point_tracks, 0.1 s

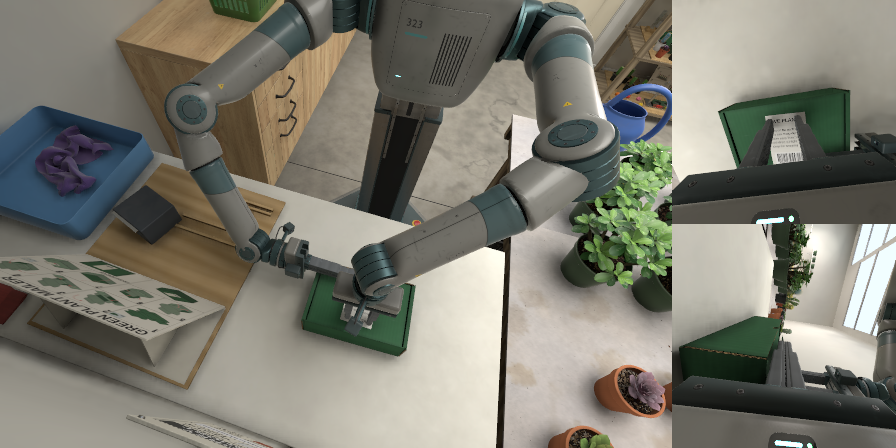R 38 127 836, 96 28 -7, 9 -51 -85, 0. L 53 211 775, -5 53 85, -96 -25 10, 40. Base. Camera 875, 5 -53 -85
0: (304.2, 260.2, 0.844)
1: (349.8, 275.8, 0.844)
2: (350.8, 272.7, 0.827)
10: (365.0, 297.1, 0.674)
11: (345.7, 311.3, 0.778)
12: (370.9, 318.5, 0.772)
base: (0.000, 0.000, 0.000)

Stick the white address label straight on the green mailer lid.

0: (304.0, 259.4, 0.842)
1: (349.3, 276.1, 0.848)
2: (351.1, 270.8, 0.819)
10: (364.2, 298.7, 0.687)
11: (345.3, 312.4, 0.792)
12: (370.0, 319.7, 0.786)
